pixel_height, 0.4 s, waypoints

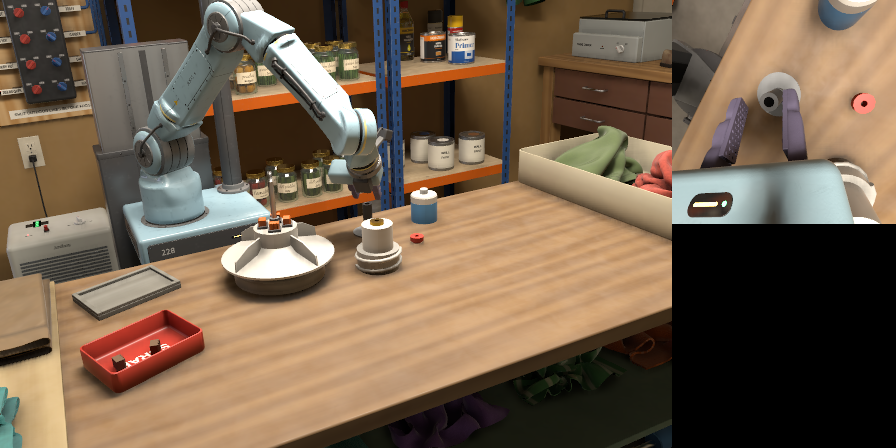R 53 431 1259, 21 82 54, 94 -1 -35, 37. Base. Camera 521, -2 37 93, 100 6 0

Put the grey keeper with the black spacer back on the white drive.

R372223021500500500500 B500500500
